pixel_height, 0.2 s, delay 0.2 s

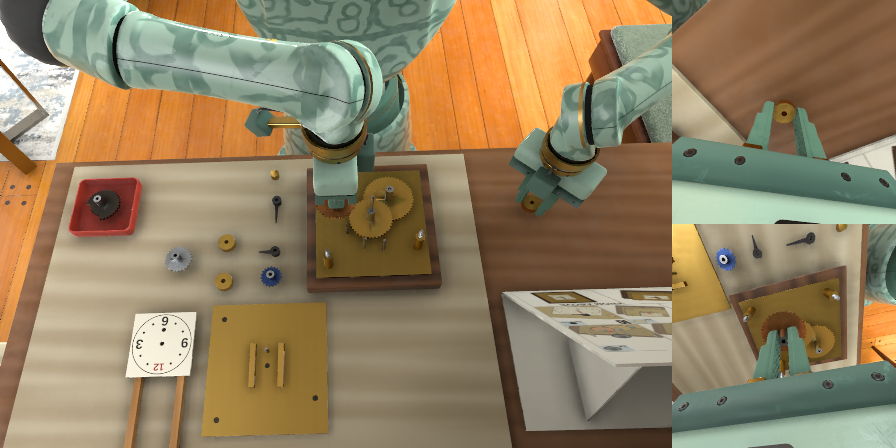R -14 556 315, -1 100 1, -2 -1 100, 11. L 292 668 361, 0 100 -1, 74 -1 -67, 26. Base. Camera 706, -2 90 44, 100 3 0

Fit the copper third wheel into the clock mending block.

R347210111499500499489 L532200039500500500474 B500500500
